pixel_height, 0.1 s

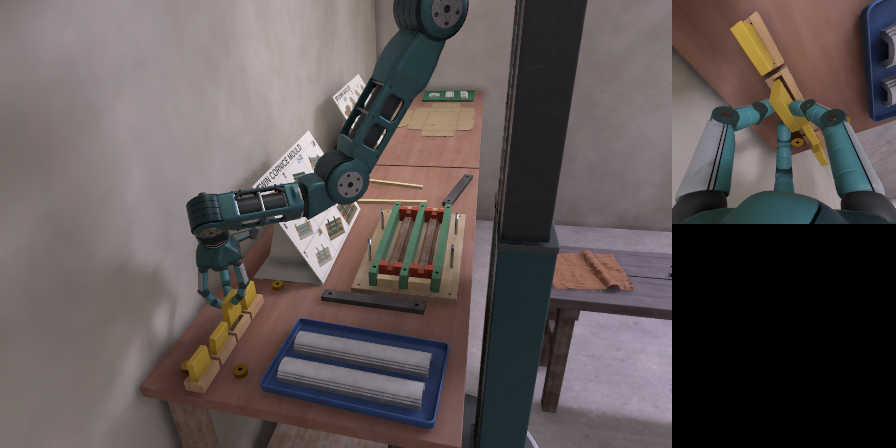R -280 608 833, 0 100 0, 25 0 -97, 21, tips 0 -20 153, 14 8 154, -18 10 153. Base. Camera 701, -4 47 88, 100 8 0

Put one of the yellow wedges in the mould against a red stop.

R225287117500500500485t500502499i486491492m505497498 B500500500
